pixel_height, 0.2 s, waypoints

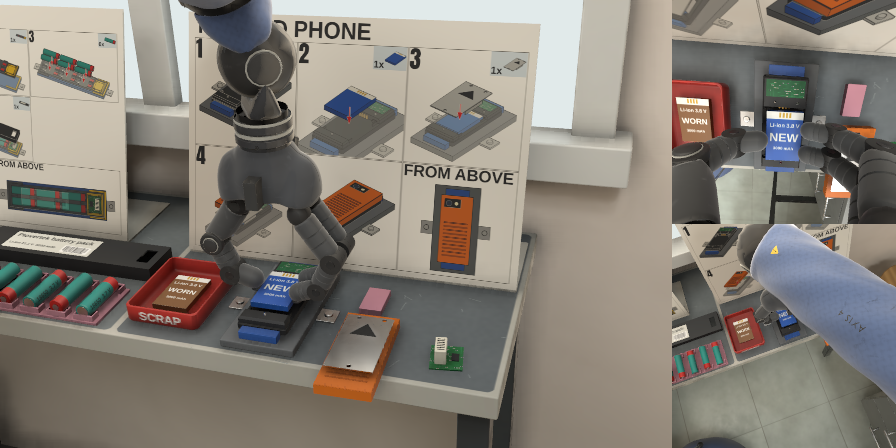R -85 497 800, 1 100 0, 95 -1 -30, 36, tips 0 -30 158, 15 28 160, -15 28 160. Camera 533, -2 46 89, 100 4 0

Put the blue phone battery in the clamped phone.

R278291032500500500485t500504498i500496499m500496499
